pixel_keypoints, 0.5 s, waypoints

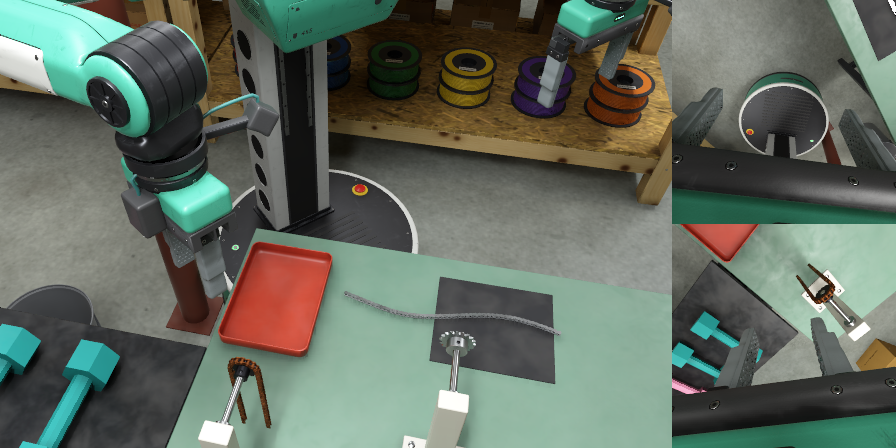R -138 44 605, 4 75 66, 68 46 -57, 50. L 331 -193 823, 0 67 74, -84 40 -36, 110. Camera 1548, 0 -67 -74

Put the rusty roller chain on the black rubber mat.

R361452500376570497388628491 L768163500706311500771265500
